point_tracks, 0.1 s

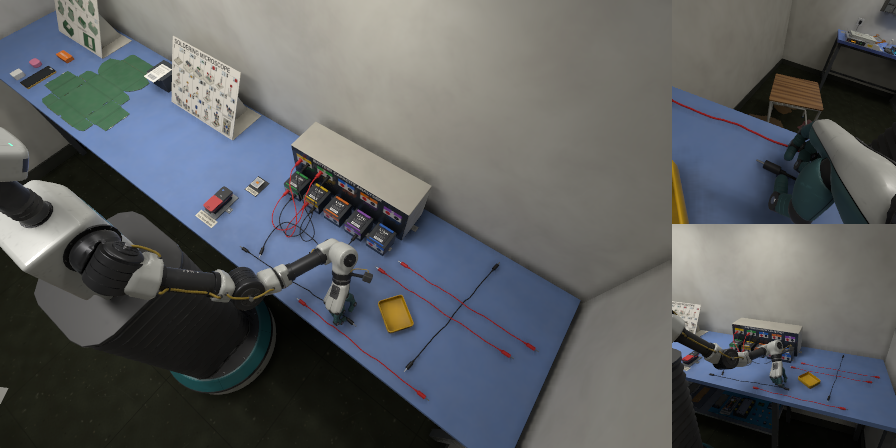R 40 305 1181, 35 66 67, -60 70 -37, 10, tips 17 29 106, 17 65 108, 7 44 74, -10 40 66, -21 39 60. Base. Camera 1207, -3 -49 -87
0: (334.4, 296.0, 1.100)
1: (349.8, 311.0, 1.186)
2: (344.4, 318.3, 1.175)
3: (0.017, 0.029, 0.106)
4: (0.017, 0.065, 0.108)
5: (0.007, 0.044, 0.074)
6: (-0.010, 0.040, 0.066)
7: (-0.021, 0.039, 0.060)
base: (0.000, 0.000, 0.000)

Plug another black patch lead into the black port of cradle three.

0: (335.8, 300.5, 1.112)
1: (350.8, 315.5, 1.197)
2: (345.1, 322.7, 1.186)
4: (0.017, 0.065, 0.107)
7: (-0.022, 0.039, 0.060)
